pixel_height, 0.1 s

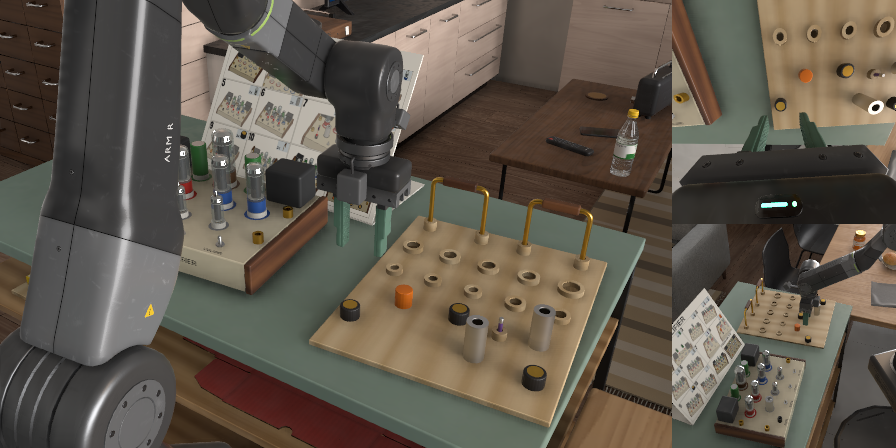R 37 482 804, 0 100 1, 89 1 -45, 44. Base. Camera 610, 0 49 87, 100 -1 0

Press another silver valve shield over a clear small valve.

R396255121500500499500 B500500500
